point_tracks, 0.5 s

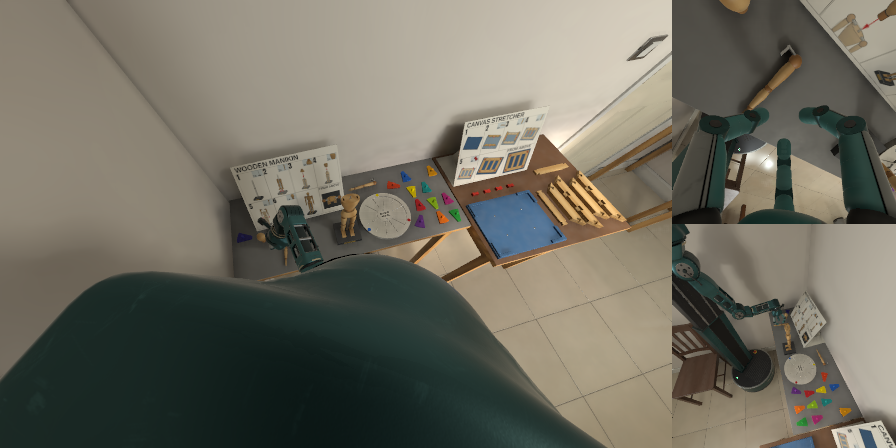R -186 77 897, 7 32 95, 91 -40 6, 42, tips 0 -29 153, 25 15 152, -25 15 152. Base. Head 23 64. Camera 1704, 0 -45 -90
0: (279.2, 234.1, 0.783)
1: (281.3, 245.3, 0.895)
2: (295.6, 239.0, 0.899)
3: (0.000, -0.029, 0.153)
4: (0.025, 0.015, 0.152)
5: (-0.025, 0.015, 0.152)
base: (0.000, 0.000, 0.000)
head: (0.404, 1.109)

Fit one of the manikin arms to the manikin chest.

0: (275.8, 231.6, 0.789)
1: (275.1, 244.4, 0.895)
2: (290.7, 242.9, 0.898)
4: (0.026, 0.015, 0.152)
5: (-0.026, 0.015, 0.152)
base: (0.000, 0.000, -0.001)
